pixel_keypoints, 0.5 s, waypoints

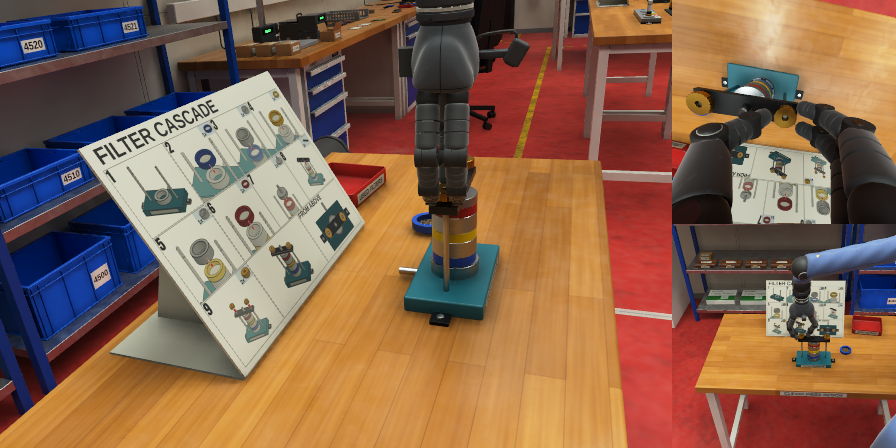R 130 -52 675, 9 91 41, -26 42 -87, 32, tips 0 -28 177, 15 26 178, -15 27 178. Base. Camera 1254, -9 -91 -41

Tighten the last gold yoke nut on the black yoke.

R605277500590426490622437508t500500500i500500500m500500500 B500500500
